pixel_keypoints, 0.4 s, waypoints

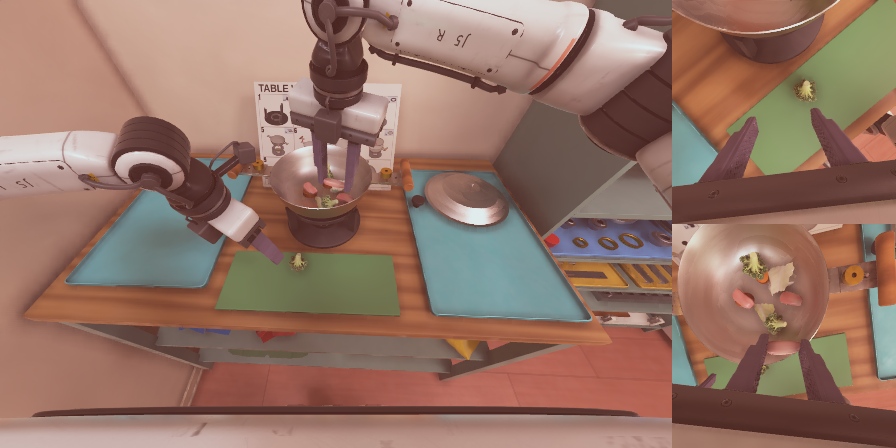R -1 -86 436, -2 50 86, 93 34 -18, 43. L -153 49 465, 16 48 86, 83 41 -38, 74. Base. Head 0 50. Camera 494, 0 -64 -77

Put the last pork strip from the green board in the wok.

R512372746497430685517443690 L425513551467565540439527546 B500500500
